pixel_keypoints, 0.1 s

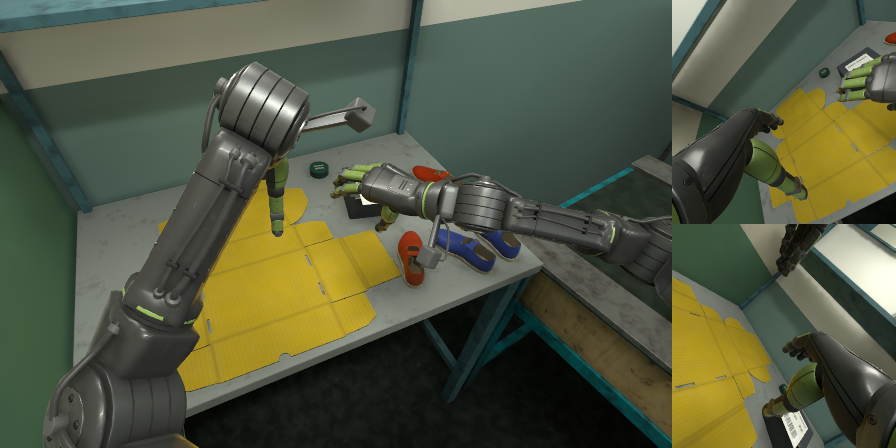R 42 -27 711, -38 26 89, -77 -63 -14, 88, tips 15 -5 125, 21 97 126, 4 99 125, -12 99 122, -28 99 105. L -97 -36 555, -7 70 71, 33 69 -64, 96, tips 15 12 123, 21 -106 124, 4 -106 125, -13 -107 122, -28 -104 102. Base. Camera 657, 1 -71 -71

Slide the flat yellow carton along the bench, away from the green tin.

R536464545526516536488471541t500507499i500494499m500493500r500492500l501495503 L427373551431518549425434544 B500500500
